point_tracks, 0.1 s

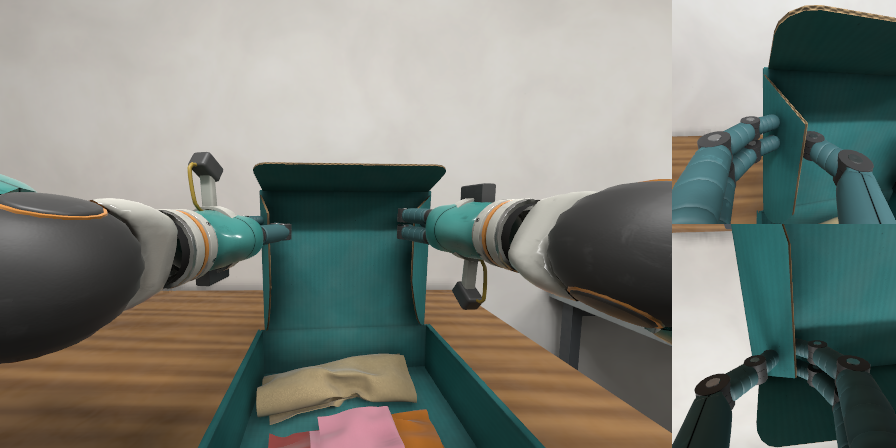R 129 -3 348, -13 -7 99, -99 -1 -13, 9, tips 0 -14 145, 12 13 146, -12 13 146. L -107 7 337, 13 -7 99, 99 1 -13, 9, tips 0 14 146, 12 -13 146, -12 -11 146. Base. Head 0 4. Camera 1105, 0 -100 -7
0: (476.3, 228.9, 0.229)
1: (427.0, 221.4, 0.350)
2: (409.2, 221.2, 0.346)
3: (0.000, -0.014, 0.145)
4: (0.012, 0.013, 0.146)
5: (-0.012, 0.013, 0.146)
10: (209.0, 238.9, 0.218)
11: (272.9, 228.0, 0.335)
12: (254.5, 227.8, 0.338)
13: (0.000, 0.014, 0.146)
14: (0.012, -0.013, 0.146)
15: (-0.012, -0.011, 0.146)
base: (0.000, 0.000, 0.000)
head: (0.000, 0.071)

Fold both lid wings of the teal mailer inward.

0: (475.2, 229.0, 0.230)
1: (424.8, 221.4, 0.350)
2: (409.3, 221.2, 0.347)
3: (0.000, -0.010, 0.144)
5: (-0.012, 0.012, 0.146)
10: (213.0, 238.1, 0.218)
11: (274.8, 227.4, 0.335)
12: (258.9, 227.4, 0.339)
13: (0.000, 0.014, 0.145)
14: (0.012, -0.009, 0.145)
15: (-0.012, -0.007, 0.145)
